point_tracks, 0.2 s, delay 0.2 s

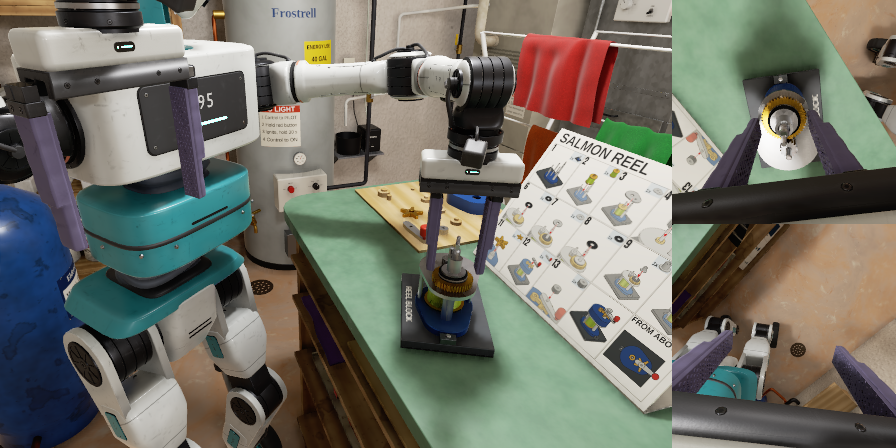R -196 -17 437, -1 89 45, -53 38 -76, 128. L 179 57 653, -1 89 45, -99 -7 12, 60. Base. Camera 476, 1 -89 -45
0: (113.9, 82.6, 0.383)
1: (196.2, 183.5, 0.494)
2: (66.5, 235.9, 0.381)
10: (465.6, 186.7, 0.598)
11: (426.9, 258.8, 0.657)
12: (481.4, 263.2, 0.648)
base: (0.000, 0.000, 0.000)

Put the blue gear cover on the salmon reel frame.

0: (113.8, 82.4, 0.383)
1: (196.2, 183.4, 0.494)
2: (66.4, 235.8, 0.381)
10: (465.7, 186.6, 0.598)
11: (409.5, 257.3, 0.661)
12: (499.5, 264.7, 0.645)
